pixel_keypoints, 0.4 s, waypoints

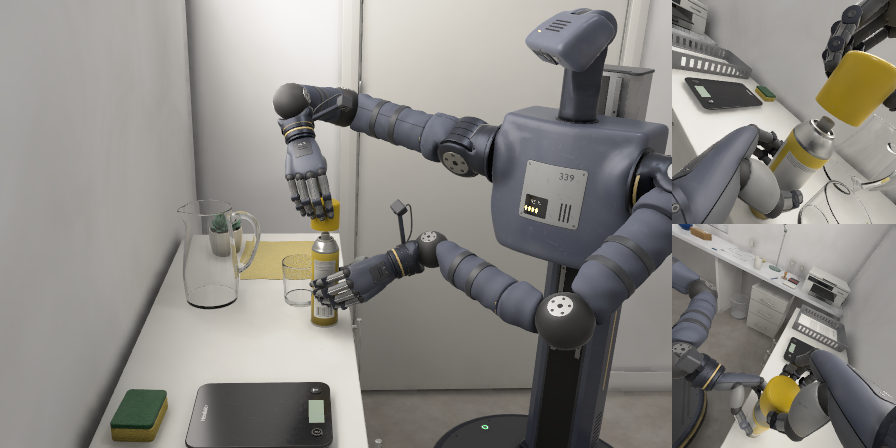R -19 -32 1328, 25 90 35, 5 34 -94, 44, tips 16 17 124, 21 76 125, 4 77 125, -12 68 121, -27 72 109. L -23 113 1382, -80 24 55, 48 -30 82, 49, tips 16 -13 125, 21 -76 125, 4 -78 125, -12 -77 121, -28 -73 109. Camera 1403, 1 -94 -34

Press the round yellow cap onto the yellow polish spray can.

R473407510489487504490500515t503539487i499475494m500486496r500497499l500500500 L537565500494576496481590504t503457487i499525493m500512497r500505499l500500500
